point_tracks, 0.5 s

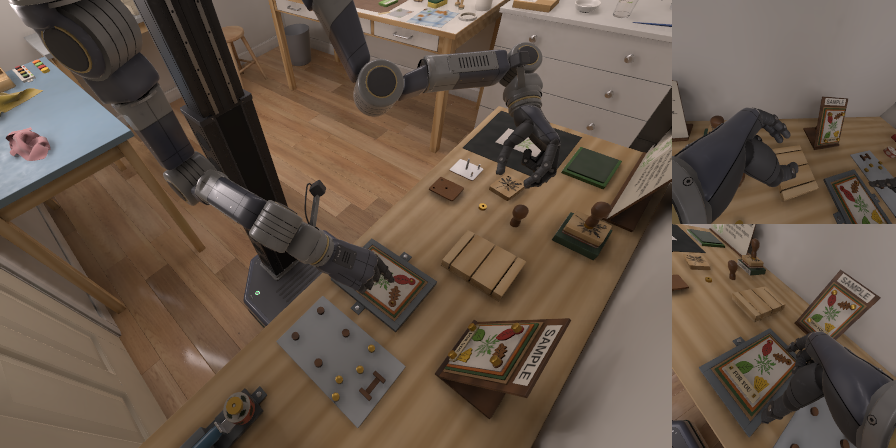R 58 100 689, 22 43 88, 93 18 -32, 70, tips 15 -11 123, 15 104 124, 6 43 74, -9 40 66, -22 39 60. L 354 -97 653, -48 86 15, -72 -49 50, 40, tips 15 -20 124, 24 -74 126, 7 -75 126, -10 -40 66, -22 -39 60. Base. Camera 1484, -11 -62 -77
0: (353.0, 250.7, 0.584)
1: (342.4, 266.3, 0.704)
2: (383.8, 276.3, 0.675)
3: (0.015, -0.011, 0.123)
4: (0.015, 0.104, 0.124)
5: (0.006, 0.043, 0.074)
6: (-0.009, 0.040, 0.066)
7: (-0.022, 0.039, 0.060)
10: (550.0, 117.9, 0.635)
11: (500.0, 167.3, 0.668)
12: (530.0, 179.9, 0.638)
13: (0.015, -0.020, 0.124)
14: (0.024, -0.074, 0.126)
15: (0.007, -0.075, 0.126)
16: (-0.010, -0.040, 0.066)
17: (-0.022, -0.039, 0.060)
base: (0.000, 0.000, 0.000)

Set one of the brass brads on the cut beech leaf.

0: (358.2, 259.2, 0.585)
1: (351.0, 292.7, 0.679)
2: (378.3, 291.9, 0.670)
3: (0.015, 0.012, 0.113)
4: (0.016, 0.077, 0.108)
5: (0.006, 0.044, 0.074)
6: (-0.010, 0.040, 0.066)
7: (-0.021, 0.039, 0.059)
17: (-0.021, -0.039, 0.059)
